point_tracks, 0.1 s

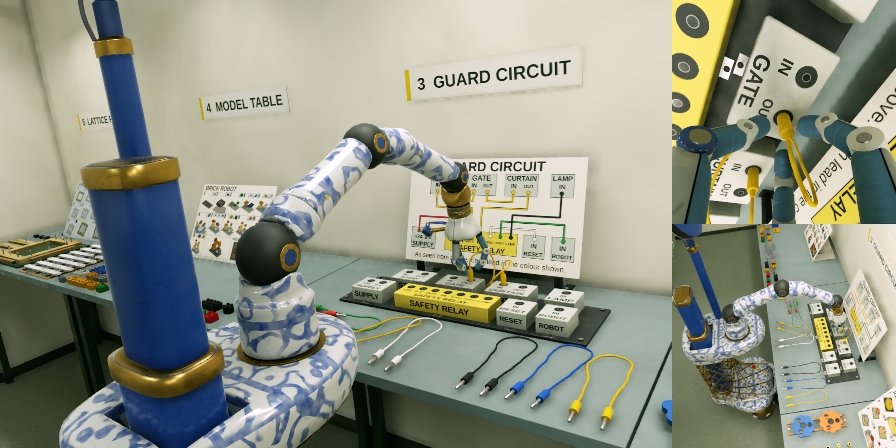R 349 111 1463, 23 91 35, 64 -41 65, 28, tips 0 -22 146, 19 11 146, -20 11 146. Base. Camera 1322, -12 -96 -24
0: (460.5, 223.6, 1.421)
1: (462.8, 269.3, 1.447)
2: (471.8, 260.9, 1.479)
3: (0.000, -0.022, 0.146)
4: (0.019, 0.011, 0.146)
5: (-0.020, 0.011, 0.146)
base: (0.000, 0.000, 0.000)

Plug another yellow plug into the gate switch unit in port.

0: (457.0, 215.6, 1.413)
1: (458.5, 262.2, 1.436)
2: (468.2, 254.0, 1.469)
3: (0.000, -0.022, 0.147)
4: (0.020, 0.011, 0.146)
5: (-0.020, 0.012, 0.146)
